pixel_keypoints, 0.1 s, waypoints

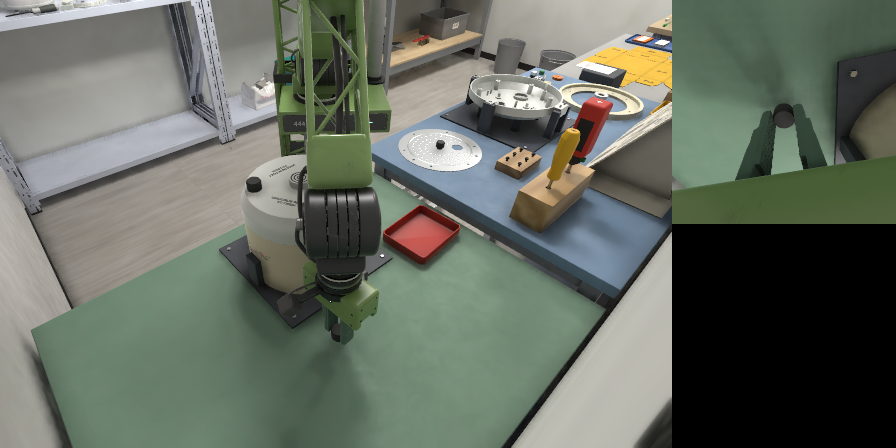R 5 180 655, 0 75 66, -70 -47 53, 24. Base. Camera 585, 0 -75 -66

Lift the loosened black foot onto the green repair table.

R503604523510681524495663516 B500500499
